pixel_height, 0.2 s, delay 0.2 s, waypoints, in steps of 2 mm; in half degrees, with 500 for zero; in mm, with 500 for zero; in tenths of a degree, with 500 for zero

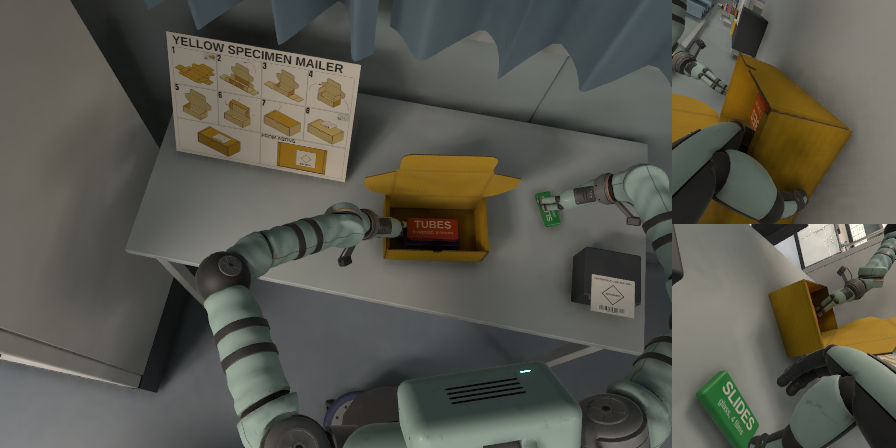R 502 1204 504, -8 93 36, -98 -1 -20, 51, tips 12 8 105, 18 71 105, 4 72 105. L 117 1242 452, 1 93 37, -100 2 -1, 15, tips 13 -27 103, 18 -54 105, 4 -56 105. Base. Camera 2070, 0 94 35, 100 0 0

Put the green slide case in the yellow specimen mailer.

R555200432500501499501t500499500i500501500m500501500 L385227414500500500494t500493498i500505499m500504499 B500500500
